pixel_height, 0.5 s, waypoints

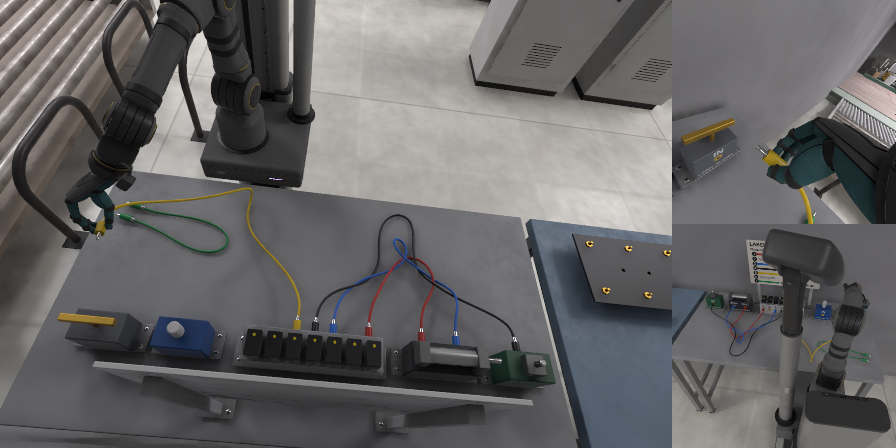R -381 607 337, 6 94 -35, -98 0 -19, 10, tips 13 28 104, 21 51 105, 6 51 105. Base. Camera 825, 9 85 52, 99 -11 0

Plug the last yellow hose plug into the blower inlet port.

R122280059526531502490t502519493i498490496m499491496
